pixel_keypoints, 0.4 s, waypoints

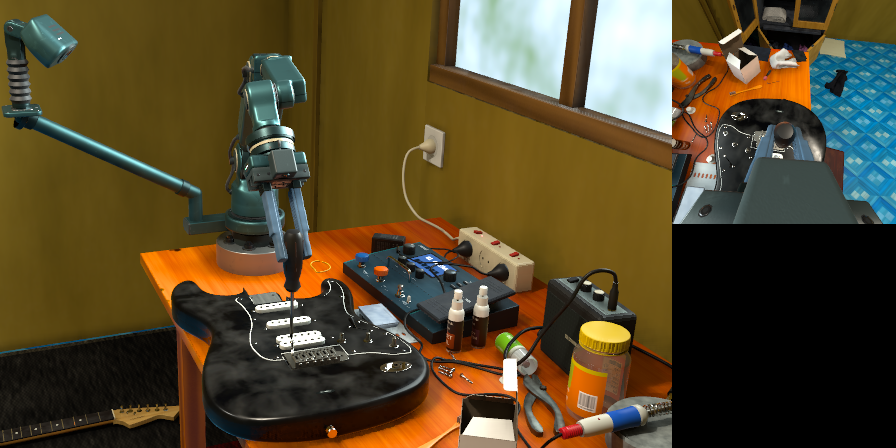R -58 37 1166, 21 94 -28, -92 10 -37, 23. Camera 1359, 3 -94 -34

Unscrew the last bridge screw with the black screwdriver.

R462416505463538493449538507
